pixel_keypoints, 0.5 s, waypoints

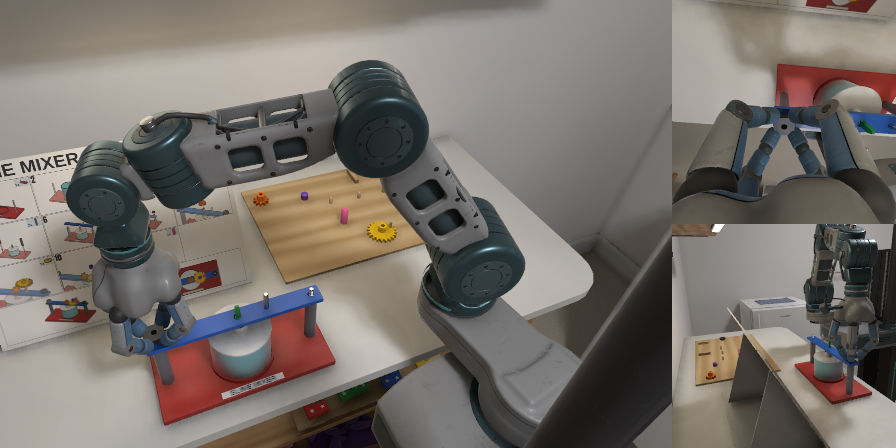R -257 151 702, -6 74 67, 96 23 -16, 22, tips 0 -21 157, 21 0 156, 0 21 157, -20 0 157. Base. Camera 736, 6 -74 -66

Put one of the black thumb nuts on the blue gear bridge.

R301577505310658503327666506t500513494i481500491m499478488r520500489 B500500500
